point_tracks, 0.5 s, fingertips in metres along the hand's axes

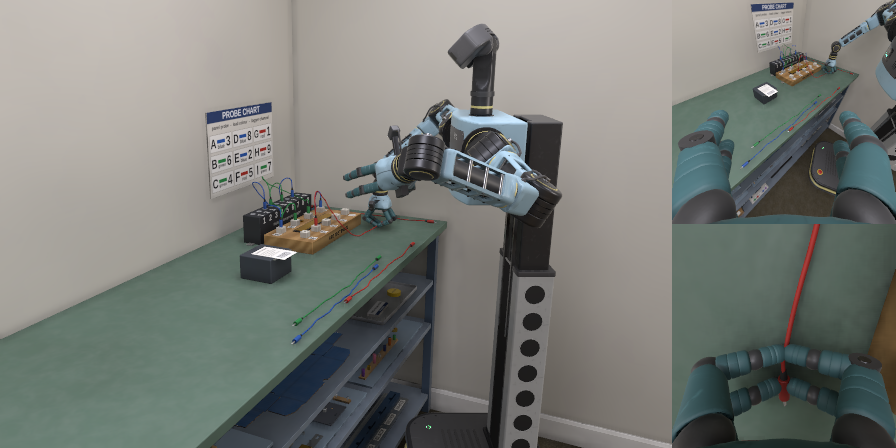R 164 17 2367, 0 96 28, -91 -12 41, 0, tips 19 -5 108, 19 7 108, -19 10 108, -19 -10 108. L 91 -87 1329, -31 15 94, 94 -9 32, 112, tips 19 66 131, 19 -66 131, -19 -66 131, -19 66 131. Base. Camera 685, 0 -96 -28
0: (378.9, 196.7, 2.333)
1: (380.7, 227.8, 2.363)
2: (375.8, 227.1, 2.371)
3 thumb: (0.019, -0.005, 0.108)
4 index: (0.019, 0.007, 0.108)
5 middle: (-0.019, 0.010, 0.108)
6 ring: (-0.019, -0.010, 0.108)
10: (400.7, 169.5, 1.216)
11: (405.8, 180.1, 1.350)
12: (348.8, 184.5, 1.307)
13 thumb: (0.019, 0.066, 0.131)
14 index: (0.019, -0.066, 0.131)
15 middle: (-0.019, -0.066, 0.131)
16 ring: (-0.019, 0.066, 0.131)
base: (0.000, 0.000, 0.000)

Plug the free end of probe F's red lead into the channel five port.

0: (373.1, 174.0, 2.297)
1: (369.6, 206.3, 2.319)
2: (364.7, 205.0, 2.327)
3 thumb: (0.019, -0.003, 0.107)
4 index: (0.019, 0.002, 0.105)
5 middle: (-0.019, 0.006, 0.105)
6 ring: (-0.019, -0.006, 0.106)
10: (401.1, 169.8, 1.215)
11: (406.2, 180.3, 1.349)
12: (349.2, 184.7, 1.307)
